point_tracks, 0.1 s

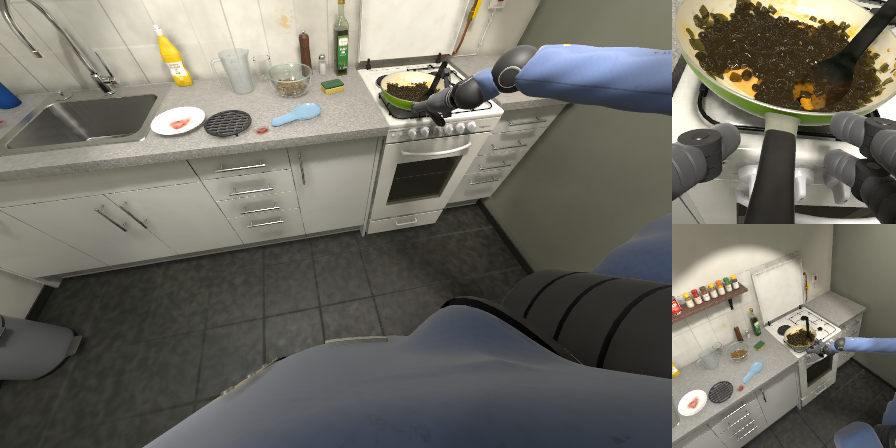R 341 -437 829, -5 -36 93, 98 -19 -2, 63, tips 0 -43 177, 15 42 178, -15 41 178. Base. Camera 504, -1 -58 -82
0: (443.2, 100.3, 0.718)
1: (416.1, 107.3, 0.830)
2: (438.2, 102.8, 0.828)
3: (0.000, -0.043, 0.177)
4: (0.015, 0.042, 0.178)
5: (-0.015, 0.041, 0.178)
base: (0.000, 0.000, 0.000)

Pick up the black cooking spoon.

0: (446.9, 87.6, 0.688)
1: (417.9, 97.2, 0.801)
2: (440.7, 92.6, 0.800)
3: (0.000, -0.044, 0.177)
4: (0.015, 0.043, 0.178)
5: (-0.015, 0.042, 0.178)
